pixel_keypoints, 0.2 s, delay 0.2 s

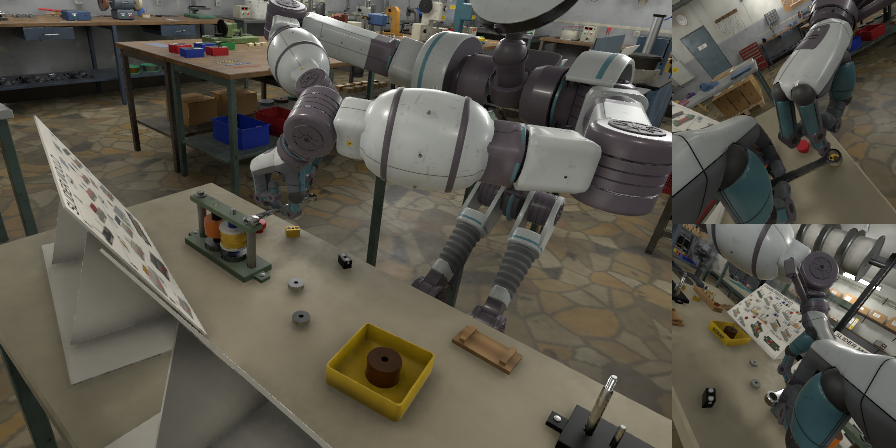R -73 -61 945, -14 98 14, -19 11 -98, 0, tips 30 55 100, 27 55 151, 8 55 93. L -111 -20 892, -3 84 54, 76 37 -53, 0, tips 25 -43 133, 27 -71 134, 9 -56 78. Base. Camera 514, 7 -88 -47

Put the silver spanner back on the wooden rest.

R465361522458446523455446524t499500499i499502501m500500501 L439398502443484504438480500t500491496i502508496m500500500
